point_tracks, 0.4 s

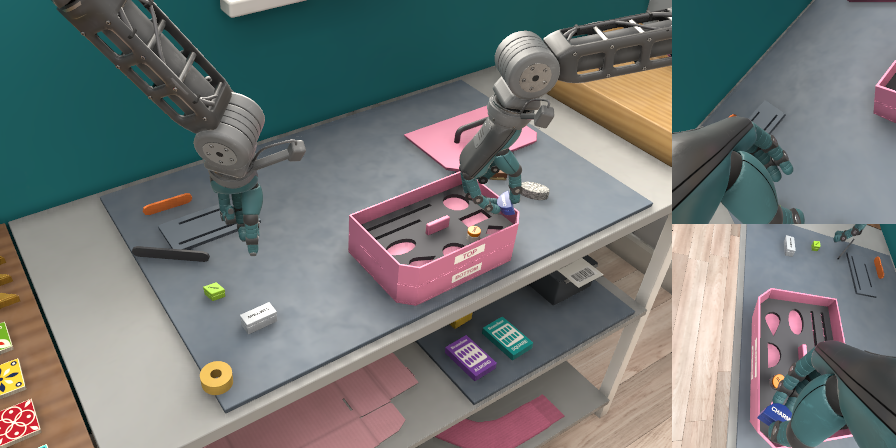R 260 -37 1085, 47 69 55, -88 34 33, 16, tips 15 32 125, 23 62 125, 6 62 125, -11 43 56. L -127 22 1038, 6 91 40, 22 38 -90, 38, tips 15 -20 124, 24 -73 126, 6 -74 125, -10 -40 66. Base. Camera 1560, 0 -77 -64
0: (474.4, 140.5, 1.020)
1: (513.6, 194.9, 1.079)
2: (491.5, 203.0, 1.091)
3: (0.015, 0.032, 0.125)
4: (0.023, 0.062, 0.125)
5: (0.006, 0.062, 0.125)
6: (-0.011, 0.043, 0.056)
10: (240.1, 160.9, 0.990)
11: (251.7, 245.7, 1.012)
12: (247.5, 230.1, 1.064)
13: (0.015, -0.020, 0.124)
14: (0.024, -0.073, 0.126)
15: (0.006, -0.074, 0.125)
16: (-0.010, -0.040, 0.066)
base: (0.000, 0.000, 0.000)

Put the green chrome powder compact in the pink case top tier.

0: (454.2, 137.2, 1.016)
1: (480.3, 206.5, 1.064)
2: (467.7, 206.9, 1.076)
3: (0.016, 0.044, 0.121)
4: (0.023, 0.057, 0.123)
5: (0.006, 0.056, 0.122)
10: (199.8, 187.5, 0.975)
11: (217.0, 265.9, 1.024)
12: (206.1, 244.3, 1.067)
14: (0.024, -0.072, 0.126)
16: (-0.010, -0.040, 0.065)
